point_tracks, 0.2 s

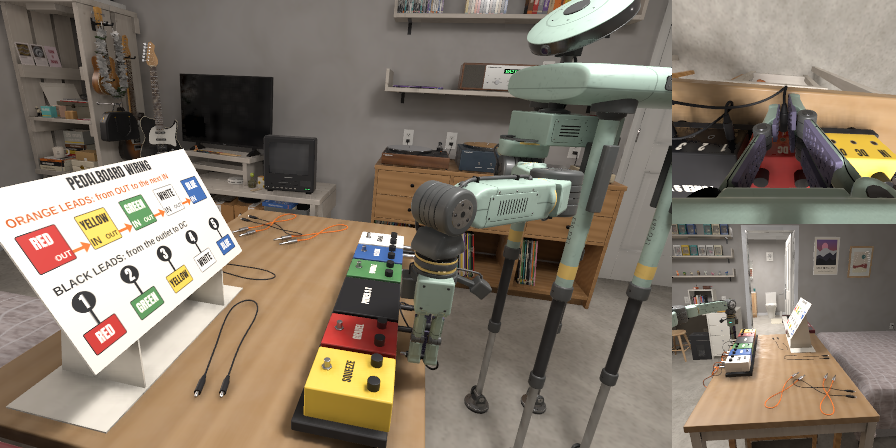R 142 208 616, -5 94 33, -15 32 -94, 9. Base. Camera 1216, 5 -94 -33
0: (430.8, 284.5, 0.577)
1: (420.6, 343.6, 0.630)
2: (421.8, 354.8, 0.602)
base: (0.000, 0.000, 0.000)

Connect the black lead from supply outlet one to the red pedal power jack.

0: (429.0, 283.6, 0.577)
1: (419.3, 344.3, 0.626)
2: (419.8, 352.1, 0.607)
